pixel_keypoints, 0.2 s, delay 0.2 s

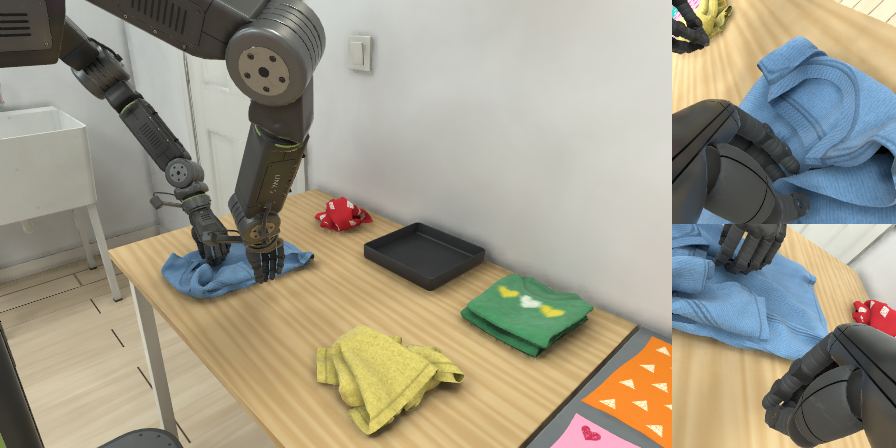R -146 103 923, 1 91 42, -5 -42 91, 0, tips 12 35 103, 18 42 105, 3 42 105, -10 42 102, -23 44 92. L -292 83 1087, -3 89 46, -65 -37 66, 15, tips 12 -26 104, 18 -53 105, 3 -53 105, -10 -53 102, -23 -54 92. Base. Camera 1311, -1 -91 -42

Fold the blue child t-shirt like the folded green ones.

R419493500t501504499i500497499m500499499r500500500l500500500 L366481500367546501376558497t500500500i500499500m500499500r500501500l500501500 B500500500
